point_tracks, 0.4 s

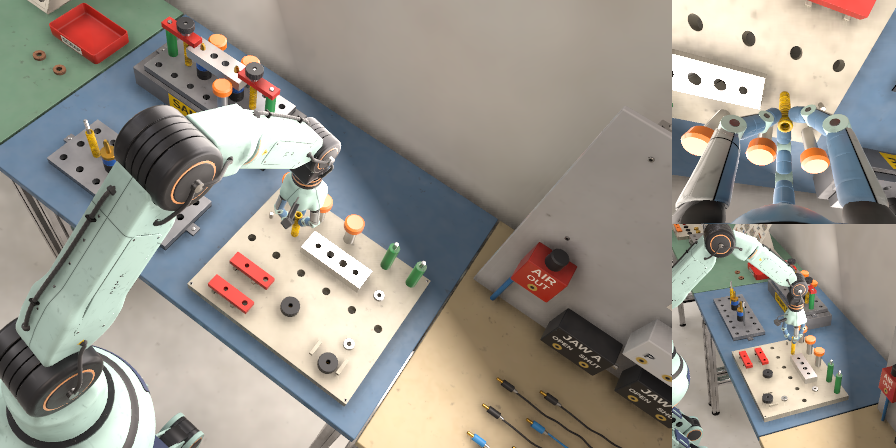R -79 -16 1242, -16 49 86, -63 -72 29, 12, tips 0 -12 147, 13 7 146, -12 7 147. Base. Camera 1149, 16 -49 -86
0: (304.1, 184.8, 1.139)
1: (302.4, 220.8, 1.237)
2: (293.3, 210.3, 1.246)
3: (0.000, -0.012, 0.147)
4: (0.013, 0.007, 0.146)
5: (-0.012, 0.007, 0.147)
base: (0.000, 0.000, 0.000)

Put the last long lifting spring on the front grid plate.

0: (305.3, 178.8, 1.121)
1: (301.7, 213.9, 1.221)
2: (295.9, 207.1, 1.227)
3: (0.000, -0.002, 0.142)
4: (0.001, 0.000, 0.139)
5: (0.002, -0.001, 0.139)
